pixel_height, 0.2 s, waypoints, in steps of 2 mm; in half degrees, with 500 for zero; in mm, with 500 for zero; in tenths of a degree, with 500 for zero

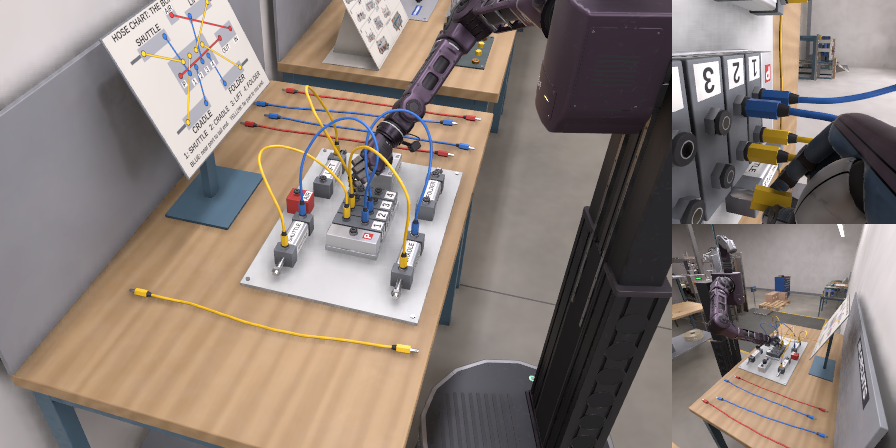R 33 875 1209, -73 68 -2, -5 -8 -100, 1, tips 10 30 103, 14 49 105, 5 38 53, -8 36 47, -18 35 42. Base. Camera 1839, 0 64 77, 100 1 0

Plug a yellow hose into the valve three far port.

R352180482500500500499t505528485i505470483m500499501r500499501l500500500 B501500500
